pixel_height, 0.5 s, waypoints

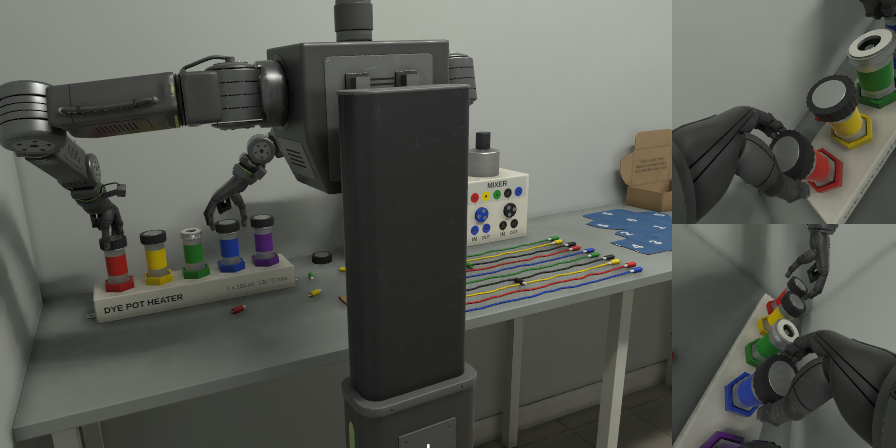R -281 352 1318, 1 100 1, -99 2 -17, 62, tips 14 2 104, 20 77 105, 5 77 105, -8 35 48, -18 35 44. L -527 352 1215, 0 100 -2, 8 -2 -100, 62, tips 12 -2 104, 20 -77 105, 5 -77 105, -8 -36 48, -18 -33 44. Base. Camera 528, -1 27 96, 100 4 0

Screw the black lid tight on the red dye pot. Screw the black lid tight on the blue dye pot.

R227223176499401500501t500500500i500500500m500499500r500499505l500499505 L112239176502399501501t500501500i500501500m500500500r500503505l501501504
